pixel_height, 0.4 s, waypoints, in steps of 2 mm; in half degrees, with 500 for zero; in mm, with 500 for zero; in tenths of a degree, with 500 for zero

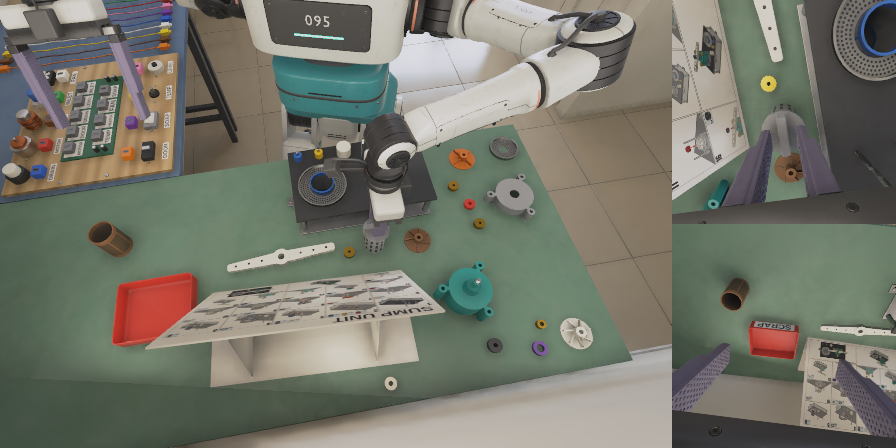R -414 448 434, 5 88 -48, 99 0 12, 128. L 62 658 327, 0 100 0, -11 0 99, 29. Base. Camera 1572, -3 90 44, 100 3 0

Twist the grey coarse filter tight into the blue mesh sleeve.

R101115562 L376225450500500500500 B500500500
